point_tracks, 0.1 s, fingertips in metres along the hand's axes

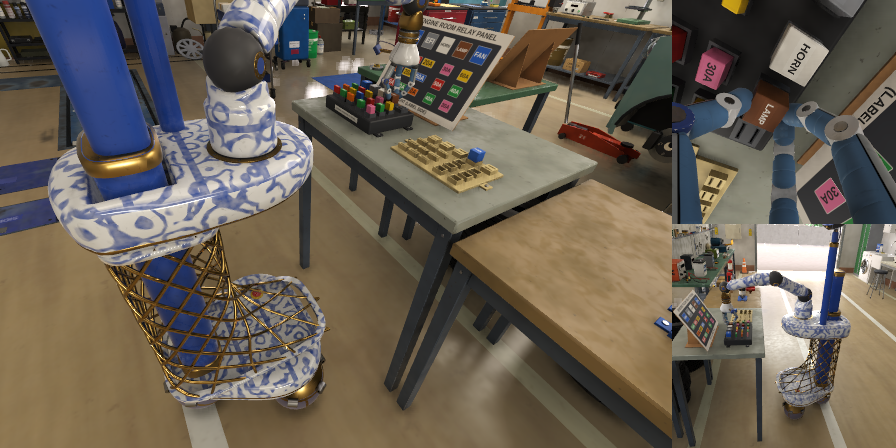R 198 -419 1041, -7 77 64, 85 -29 44, 15, tips 0 -35 146, 5 2 146, -4 2 146. Base. Camera 1254, 7 -77 -63
0: (404.3, 51.8, 0.964)
1: (392.3, 93.5, 1.033)
2: (400.5, 92.3, 1.048)
3 thumb: (0.000, -0.035, 0.146)
4 index: (0.005, 0.002, 0.146)
5 middle: (-0.004, 0.002, 0.146)
base: (0.000, 0.000, 0.000)

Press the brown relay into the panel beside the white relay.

0: (404.9, 51.1, 0.963)
1: (391.7, 93.1, 1.030)
2: (402.1, 91.6, 1.050)
3 thumb: (0.000, -0.019, 0.142)
4 index: (-0.016, -0.010, 0.131)
5 middle: (0.016, -0.010, 0.131)
